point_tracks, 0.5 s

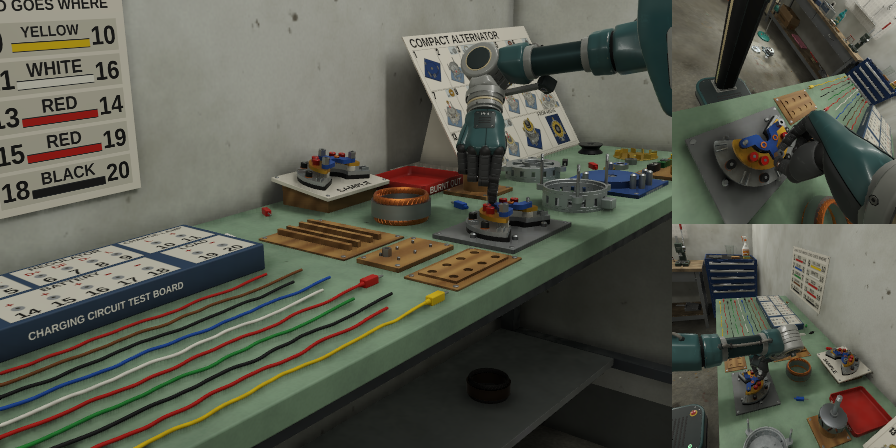R 257 -50 1324, 4 96 26, -22 27 -94, 1, tips 14 35 124, 16 58 125, 7 43 72, -10 40 64, -21 39 57. Base. Camera 368, -4 -96 -27
0: (491.5, 120.3, 1.292)
1: (491.2, 191.4, 1.334)
2: (490.7, 194.4, 1.314)
3: (0.014, 0.035, 0.124)
4: (0.016, 0.058, 0.125)
5: (0.007, 0.043, 0.072)
6: (-0.010, 0.040, 0.064)
7: (-0.021, 0.039, 0.057)
base: (0.000, 0.000, 0.000)

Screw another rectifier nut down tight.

0: (492.9, 120.0, 1.292)
1: (497.7, 192.1, 1.326)
2: (486.7, 193.4, 1.320)
3: (0.017, 0.045, 0.121)
4: (0.018, 0.049, 0.122)
5: (0.007, 0.043, 0.067)
6: (-0.010, 0.040, 0.059)
7: (-0.021, 0.040, 0.053)
